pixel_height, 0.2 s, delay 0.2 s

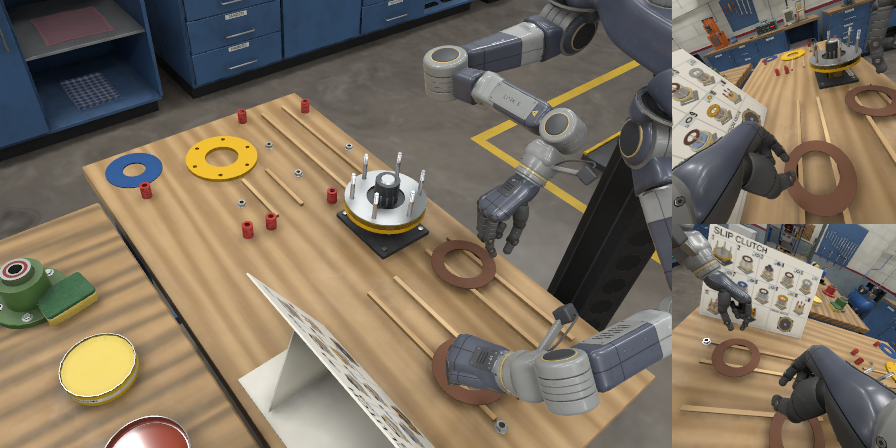R 333 737 704, 7 96 -26, -94 -2 -33, 6, tips 15 32 125, 15 62 125, 6 44 74, -10 40 66, -22 39 59. L 257 805 498, 15 94 30, 85 3 -52, 5, tips 15 -32 124, 16 -62 125, 6 -44 74, -10 -40 66, -21 -39 60. Base. Camera 896, 3 70 72, 100 -4 0

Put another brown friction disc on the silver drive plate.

R501269138495533500501t500500499i500500500m500500500r500500500l500500500 L467384079503494499501t500500501i500500500m500500500r500499500l500500500 B500500500
